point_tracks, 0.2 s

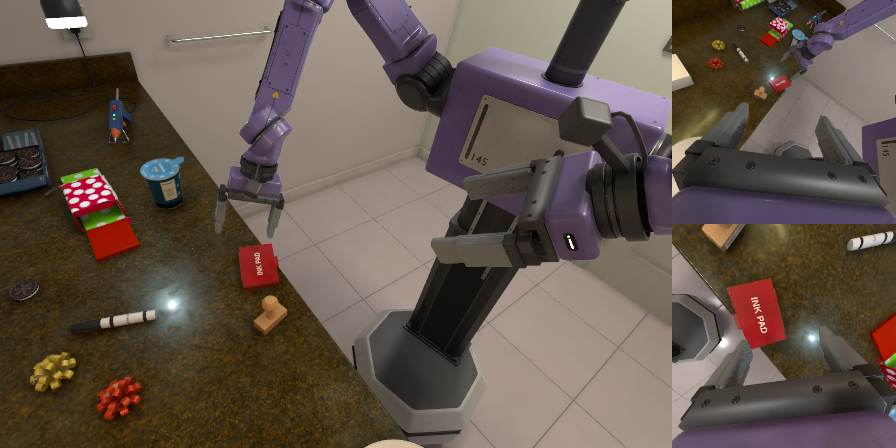R -188 7 746, -30 84 46, -92 -11 -38, 94. L 139 -8 393, -68 9 73, 51 -66 55, 94. Camera 1525, 9 -73 -68
0: (255.7, 174.4, 0.691)
1: (271.4, 229.4, 0.768)
2: (215.6, 223.4, 0.724)
10: (595.1, 201.0, 0.305)
11: (477.3, 184.0, 0.424)
12: (444.7, 252.7, 0.361)

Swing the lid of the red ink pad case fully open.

0: (260.5, 173.8, 0.683)
1: (281.1, 224.0, 0.772)
2: (225.6, 223.1, 0.732)
